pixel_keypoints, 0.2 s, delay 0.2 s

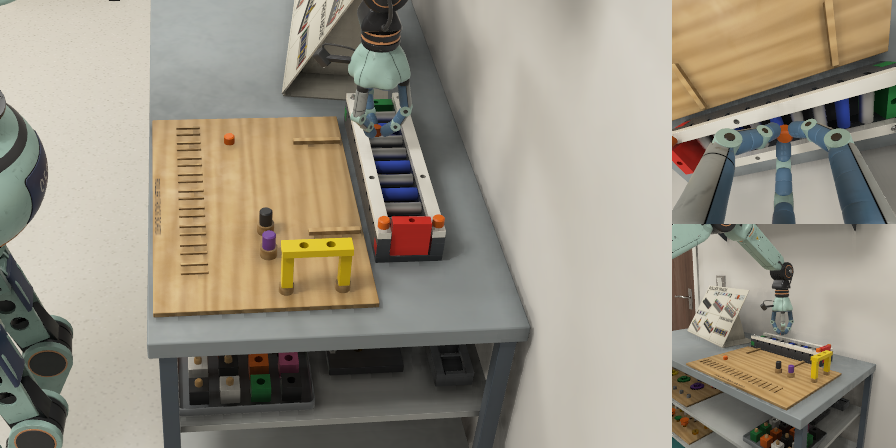R 64 -154 1764, -2 79 61, 65 -46 61, 11, tips 0 -13 145, 13 7 146, -12 6 146. Base. Camera 1951, 6 -77 -63

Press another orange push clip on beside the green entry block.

R562197546556297547560288544t500518490i475487483m525486483 B500500500
